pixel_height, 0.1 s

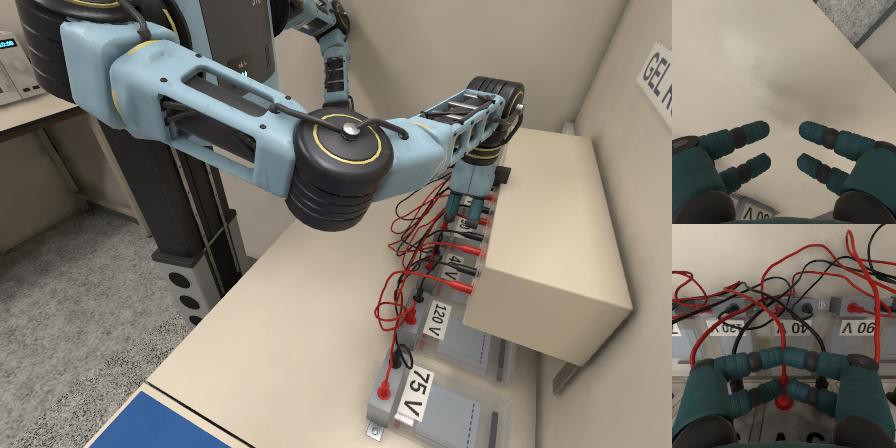R 227 390 486, 2 100 -1, 43 0 90, 0, tips 19 -5 106, 19 4 106, -19 9 107, -19 -9 107. L 26 523 795, 12 99 -5, -20 7 98, 24, tips 19 20 109, 19 -20 109, -19 -20 109, -19 21 109. Base. Camera 580, -1 63 78, 100 2 0

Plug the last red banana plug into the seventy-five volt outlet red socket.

R460222190500500501501t500502497i500494493m500491492r500509492 L348191056500500500499t500500500i500500500m500499500r500501500 B500500500
